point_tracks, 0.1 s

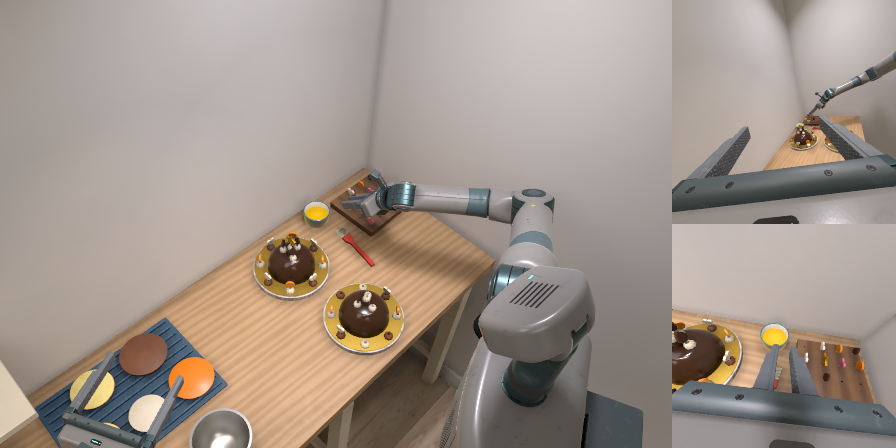R 42 -67 1810, -58 3 82, 69 -52 51, 20. L -359 276 1074, 27 -66 70, 95 29 -9, 128. Base. Camera 2342, 5 -66 -75
0: (372.5, 199.1, 1.712)
1: (344.0, 204.9, 1.800)
2: (352.7, 198.4, 1.820)
10: (107.6, 430.2, 0.991)
11: (179.4, 383.8, 1.068)
12: (106.2, 358.9, 1.081)
base: (0.000, 0.000, 0.000)

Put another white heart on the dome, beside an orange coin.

0: (379.0, 195.6, 1.773)
1: (351.2, 201.2, 1.861)
2: (359.6, 195.0, 1.882)
10: (107.6, 430.3, 0.991)
11: (179.4, 383.9, 1.068)
12: (106.2, 358.9, 1.081)
